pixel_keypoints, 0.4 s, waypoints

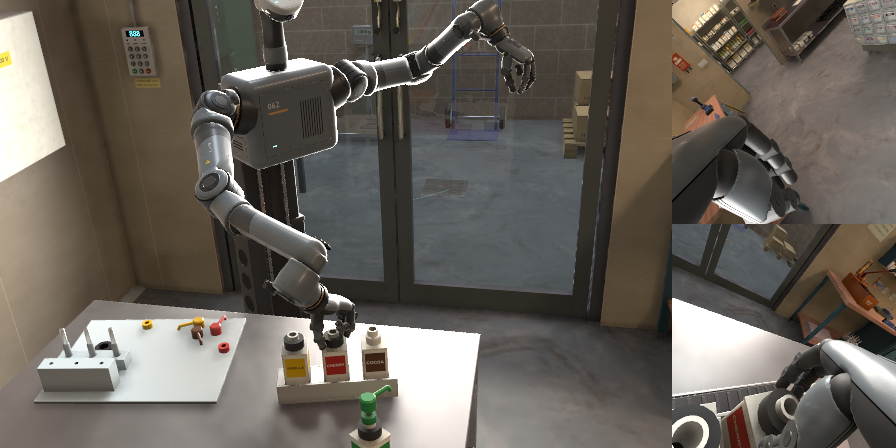R -7 247 1526, 7 90 44, 69 -36 63, 49, tips 17 14 124, 27 80 125, 6 80 124, -13 40 66. L 501 -377 1920, 7 90 44, -87 -16 46, 5, tips 17 -36 124, 24 -57 125, 6 -57 125, -13 -40 67. Base. Camera 1906, -7 -90 -43

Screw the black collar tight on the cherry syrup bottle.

R492596500486676502506656499t500503500i500497500m500497500r500501499 L680230499672295501684296499t500500500i500500500m500500500r500500500 B500500500
